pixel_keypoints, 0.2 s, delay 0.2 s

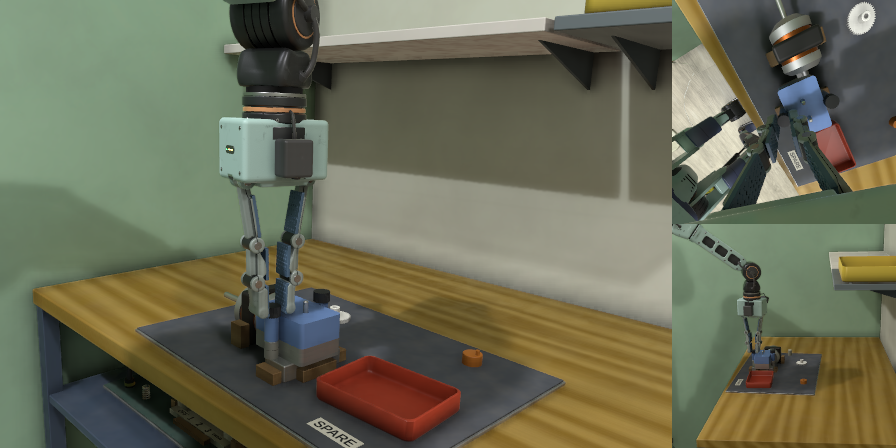R -67 74 624, -3 98 18, 83 -8 56, 17. Base. Camera 288, 3 -98 -19

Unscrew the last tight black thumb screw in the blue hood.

R436434500432607502439599499
